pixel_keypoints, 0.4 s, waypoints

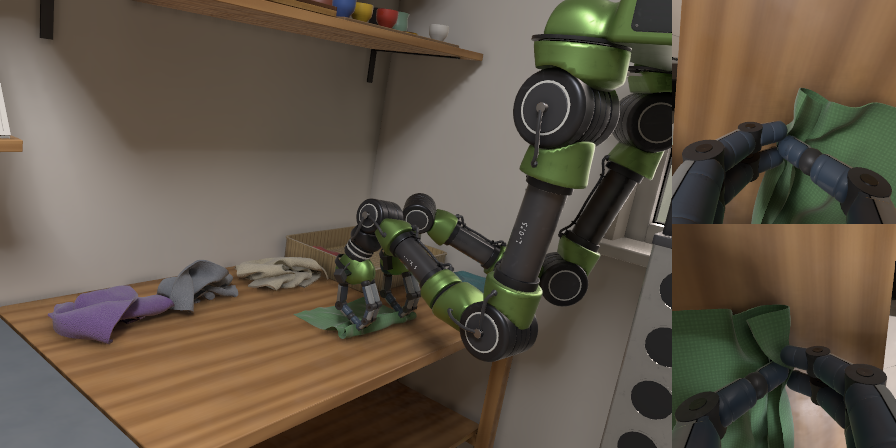R 152 201 1404, 9 100 5, 73 -3 -68, 0, tips 0 -5 141, 12 6 144, -12 8 144. L 50 212 1300, 9 100 4, -85 5 52, 0, tips 0 5 141, 12 -6 144, -12 -7 144. Base. Camera 533, 13 -96 -23

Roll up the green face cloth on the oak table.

R544553523555627509561625509t500516492i500487494m500486493 L500564524512645509519642509t500485492i500514494m500514494 B500500500
